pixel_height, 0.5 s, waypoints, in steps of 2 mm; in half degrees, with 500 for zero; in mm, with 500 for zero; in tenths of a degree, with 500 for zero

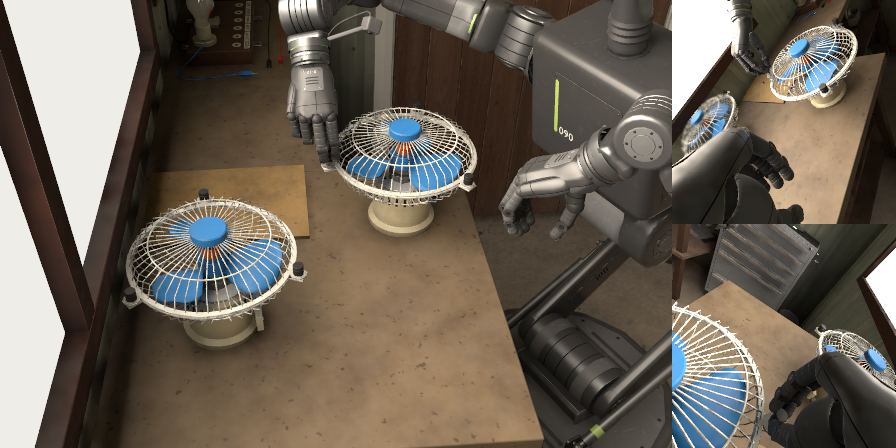R -19 711 1033, 8 99 -7, 2 -7 -100, 6, tips 15 36 124, 24 56 125, 7 58 126, -10 43 56, -22 42 51. L 266 665 791, 0 100 0, 82 0 -57, 25, tips 15 -27 125, 21 -67 125, 5 -66 126, -12 -68 121, -27 -69 109. Base. Camera 1698, -1 64 77, 100 1 0

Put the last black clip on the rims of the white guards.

R328154489500500500494t501513496i499494498m499491496r500499500l501499501 L541224516500500500501t500500500i500500501r499500500l500500500 B500500500
